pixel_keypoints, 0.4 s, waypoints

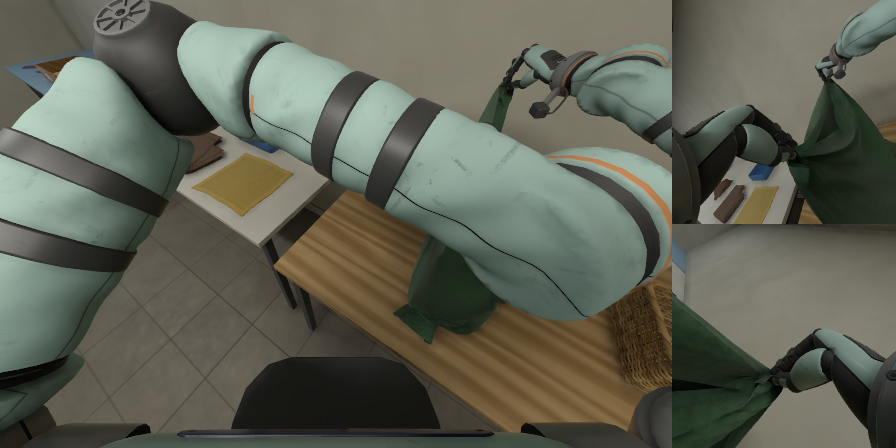R 381 -317 504, -2 -9 100, -28 -96 -10, 0, tips 9 32 104, 18 37 104, 4 43 106. L 167 -69 304, 23 13 96, 1 99 -14, 0, tips 11 -33 105, 18 -41 105, 4 -41 105. Base. Head 0 48. Camera 648, 0 -63 -78

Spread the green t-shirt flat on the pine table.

R680265619642318592639306594t509536479i497479487m501487492 L599382735584451648583433650t506464479i496524486m501512493 B500500500
